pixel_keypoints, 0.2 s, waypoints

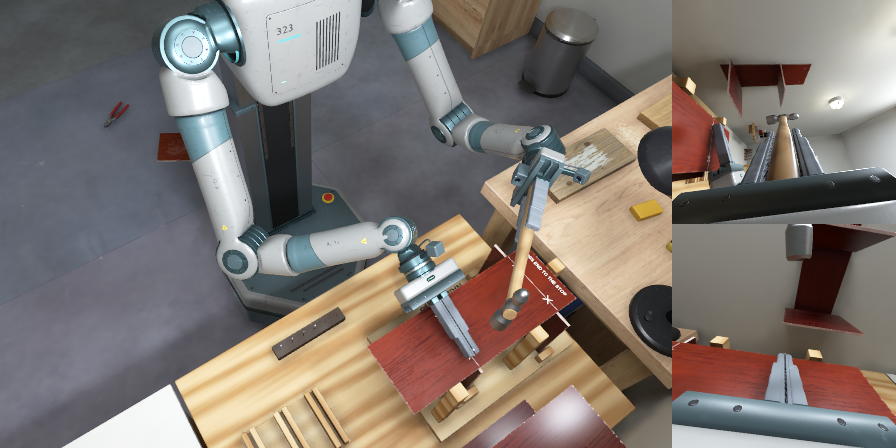R 253 238 1011, 51 84 -15, -83 46 -31, 1. L 342 12 952, -36 68 -64, 19 -63 -76, 32. Base. Camera 1987, 3 -52 -85

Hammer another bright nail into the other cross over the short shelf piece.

R596605504634683501628688503 L696446501695497503684518494 B500500500
